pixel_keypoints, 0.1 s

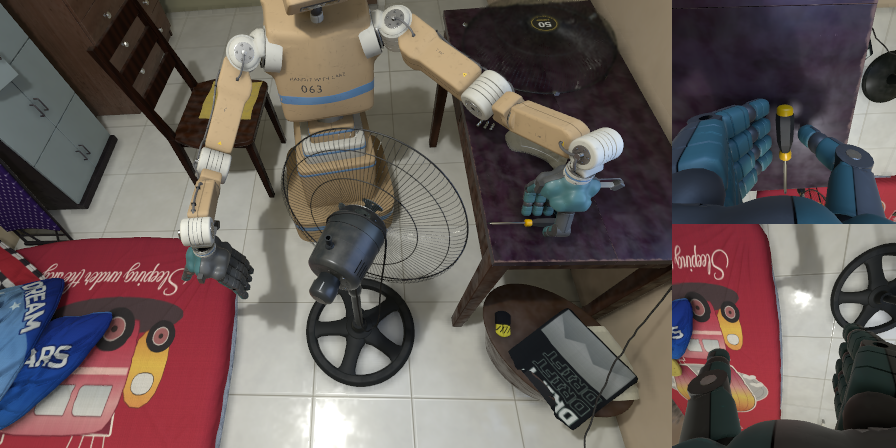R -370 168 1186, -8 56 82, 99 10 2, 156, tips 0 -96 181, 43 93 184, 14 93 184, -14 93 184, -43 93 184. L 565 -14 1021, 8 54 84, -5 84 -54, 39, tips 0 34 180, 43 -31 184, 14 -31 184, -14 -31 184, -43 -31 184. Camera 1695, -9 -51 -86

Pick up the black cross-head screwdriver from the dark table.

R373551500 L727450500711502503706479498t500496500i500505500m500505500r500505500l500505500
